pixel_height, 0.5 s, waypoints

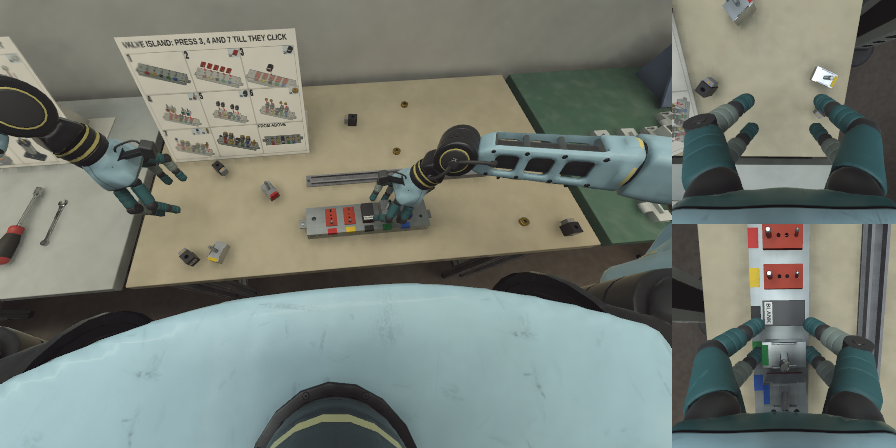R 116 505 263, -42 91 -3, -9 -1 100, 39, tips 19 -28 131, 19 28 131, -19 30 131, -19 -30 131. L -349 407 245, 22 98 2, 9 1 -100, 61, tips 19 38 131, 19 -38 131, -19 -38 131, -19 39 131. Base. Camera 571, 0 92 40, 100 0 0

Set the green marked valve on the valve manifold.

R381207066500500500528t500487500i500514500m500485496r500514496 L169192165t500500500i500500500m500501500r500500500 B500500500
